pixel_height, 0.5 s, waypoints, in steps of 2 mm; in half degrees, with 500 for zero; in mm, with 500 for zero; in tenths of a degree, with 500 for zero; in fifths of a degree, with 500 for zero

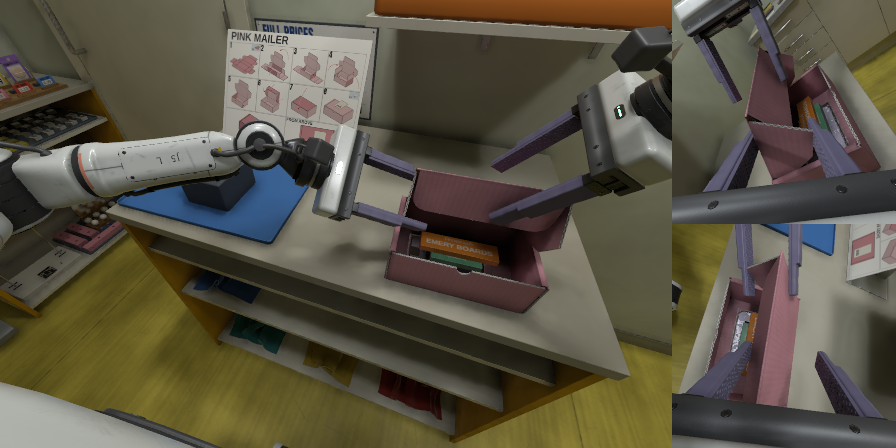R 252 253 327, -37 85 38, 29 -28 92, 91. L 137 286 334, 92 38 0, -24 57 -79, 67. Base. Head 16 45. Camera 1218, 0 71 71, 100 0 0

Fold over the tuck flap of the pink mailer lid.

R503188483499501500493 L420202466501501500494 B500500500 E499500
